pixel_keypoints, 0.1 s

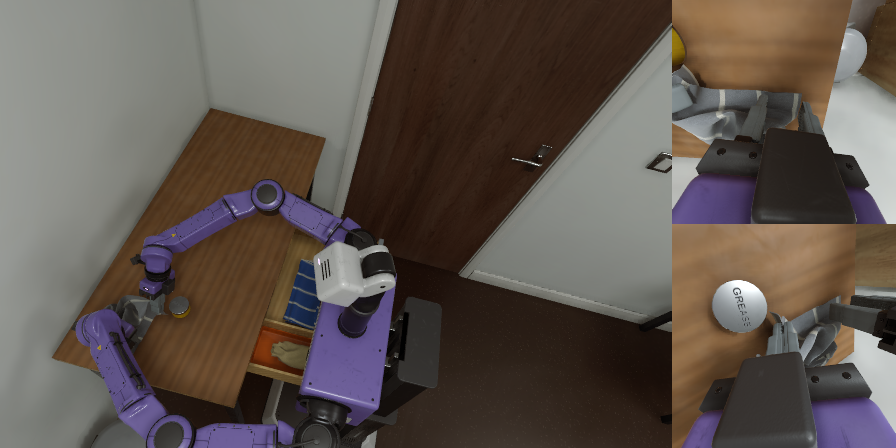R -537 251 1198, -22 85 48, -29 41 -86, 3. L -594 353 1135, -12 50 86, -43 75 -50, 46. Base. Camera 1365, 14 -56 -82

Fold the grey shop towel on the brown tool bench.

R322576502323621497320625503 L279664505284698502301667503 B500500500
